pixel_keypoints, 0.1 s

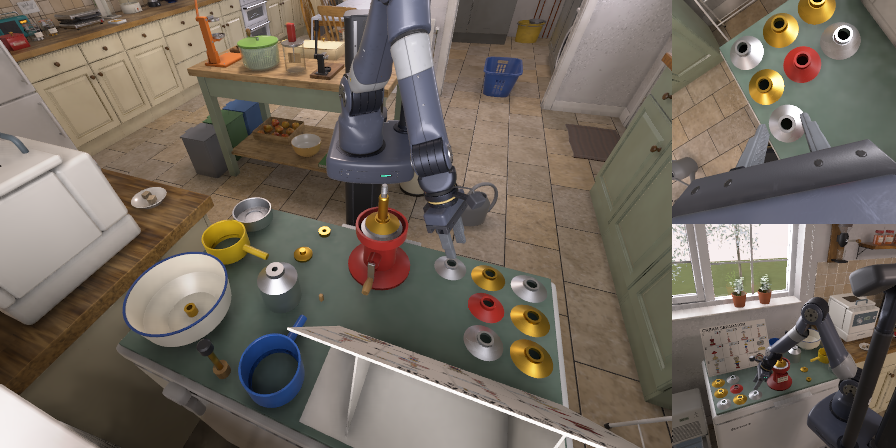R 276 50 719, 38 82 42, -60 57 -56, 47. Base. Camera 645, -5 -72 -69

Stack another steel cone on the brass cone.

R607470510624522508613548509
